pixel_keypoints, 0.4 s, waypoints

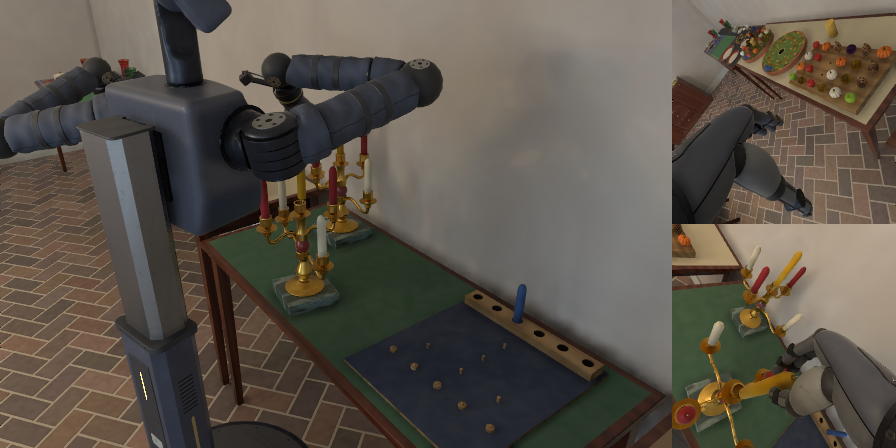R -91 -200 1354, 1 91 42, 44 -38 81, 14, tips 16 30 124, 24 58 125, 5 60 125, -10 42 56, -22 42 51. L -631 -277 1616, 3 89 45, 19 44 -88, 96, tips 15 12 123, 21 -106 124, 4 -106 125, -13 -107 122, -28 -104 102. Camera 889, -3 -89 -45

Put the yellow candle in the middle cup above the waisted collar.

R458310503458383507462380499t501515496i498492497m500492497r500500500l500500500 L280300499
